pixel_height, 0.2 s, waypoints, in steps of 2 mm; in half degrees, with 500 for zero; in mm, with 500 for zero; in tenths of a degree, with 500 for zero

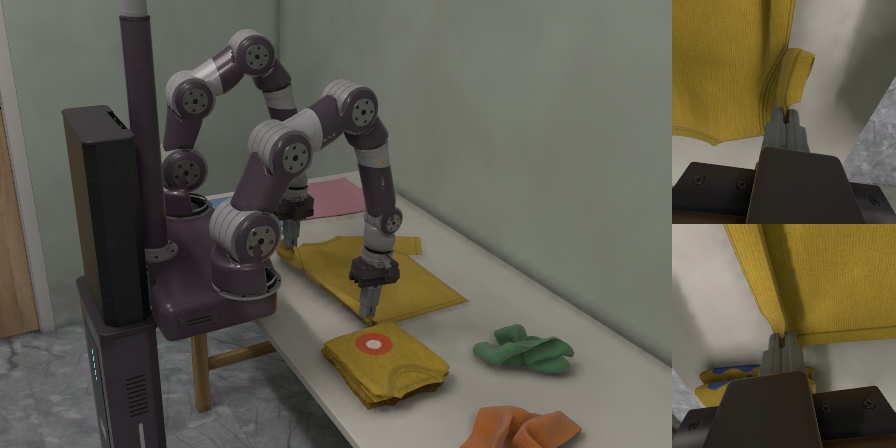R 93 828 1336, -11 99 -6, 86 12 49, 4. L -93 786 1583, -6 100 -3, -86 -6 -50, 4. Base. Camera 1648, 1 42 91, 100 -3 0

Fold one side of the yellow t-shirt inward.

R370307412498500504497 L299234437499500502498 B500500500
